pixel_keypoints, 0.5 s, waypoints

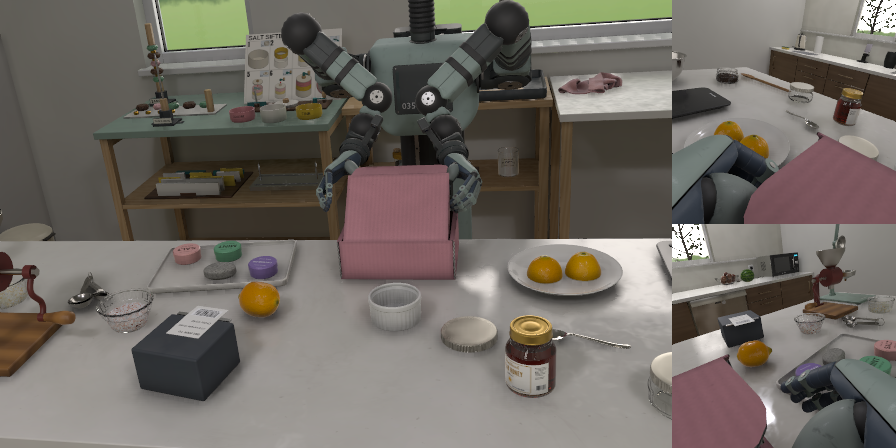R 27 -55 1499, 31 80 -51, -95 20 -25, 81, tips 13 -12 103, 18 85 106, 4 87 105, -11 87 102. L 224 -43 1435, -45 81 -37, -80 -18 58, 2, tips 13 -29 105, 18 -45 106, 4 -43 105, -10 -45 102. Base. Camera 655, -10 -92 -39

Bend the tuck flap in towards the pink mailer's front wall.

R470365495513428509469442501t500503501i500502500m500500500r500500500 L636395500608465499617467501t500495498i499507497m500500500r500500500 B500500500
